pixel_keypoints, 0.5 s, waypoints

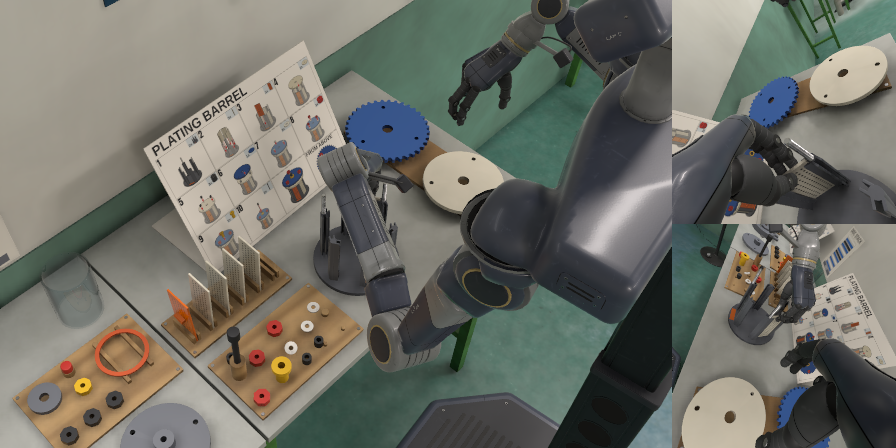R 282 -222 1579, -2 62 78, -91 30 -27, 84, tips 15 -3 124, 24 96 125, 6 96 125, -10 40 66, -21 39 60. L 60 -57 1578, 0 58 81, -31 77 -56, 0, tips 15 -39 125, 24 -54 126, 6 -53 126, -10 -42 58, -22 -41 53. Base. Camera 1331, 2 -62 -78

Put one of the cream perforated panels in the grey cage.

R653258500666318500619341500t500500500i500500500m500500500l500500500 L532398502529462503531453501t501500500i500499500m500501500r500500500l500500500 B500500500
